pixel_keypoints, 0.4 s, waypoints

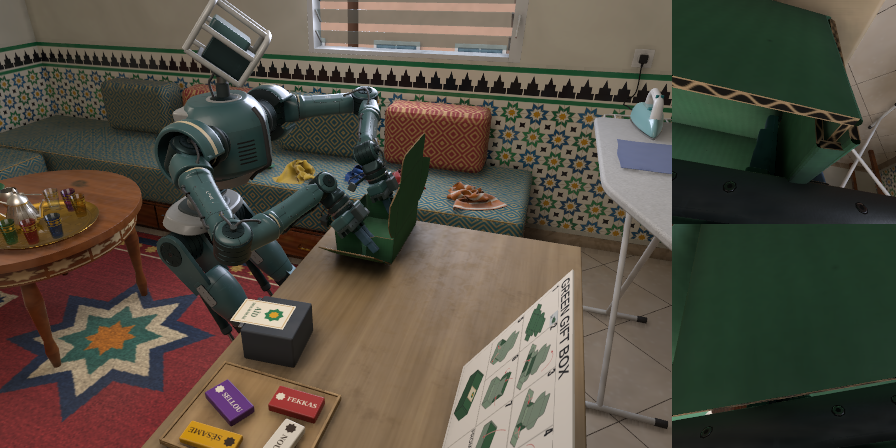R 101 60 1341, 65 76 5, 43 -43 80, 2. L 180 -26 1541, 44 86 24, 40 -43 81, 13. Base. Camera 725, -2 -88 -47

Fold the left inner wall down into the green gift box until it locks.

R508481500534538493541526507 L541438503561485503558492503 B500500500
